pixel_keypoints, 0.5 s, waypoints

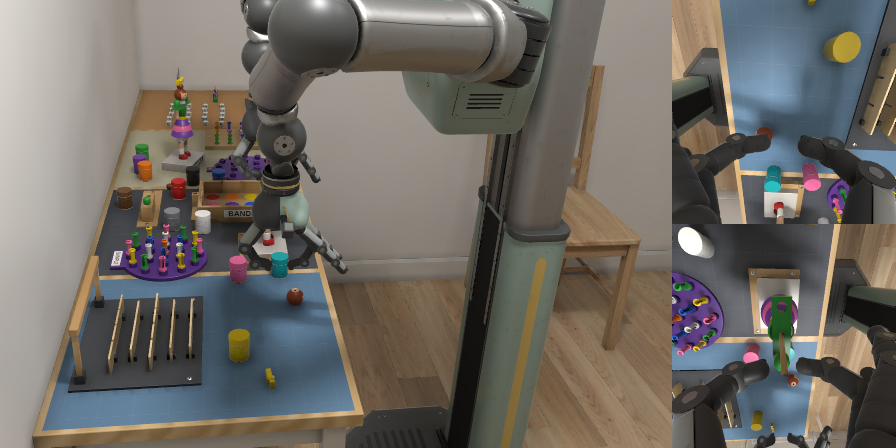R -129 -89 1398, 1 90 44, 97 -11 21, 24, tips 0 -23 129, 23 86 140, 0 19 131, -23 87 141. L -94 75 1214, -5 89 45, -99 1 -13, 24, tips 0 22 129, 23 -103 129, 0 -20 130, -23 -100 132. Base. Camera 723, 5 -89 -44

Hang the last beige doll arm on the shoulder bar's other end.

R425286491418379490437375492t500501500i500516489m500501500r500515490 L444469500432566500455565499t500500500i500499500m500500500r500496497 B500500500
